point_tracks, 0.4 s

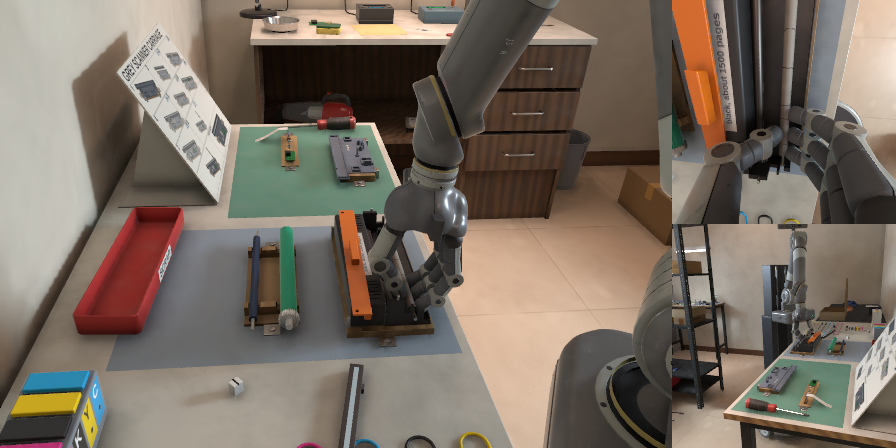R 108 93 845, -11 86 50, 99 5 14, 4, tips 0 -14 175, 30 13 177, 0 13 177, -30 13 177. Camera 547, 2 -86 -51
0: (423.3, 215.9, 0.786)
1: (399.9, 285.7, 0.844)
2: (415.6, 286.3, 0.847)
3: (0.000, -0.014, 0.175)
4: (0.030, 0.013, 0.177)
5: (0.000, 0.013, 0.177)
6: (-0.030, 0.013, 0.177)

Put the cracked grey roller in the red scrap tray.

0: (421.1, 212.8, 0.797)
1: (399.5, 281.9, 0.856)
2: (412.5, 282.4, 0.858)
3: (0.000, 0.016, 0.158)
4: (0.030, -0.004, 0.170)
5: (0.000, -0.002, 0.171)
6: (-0.030, -0.002, 0.171)
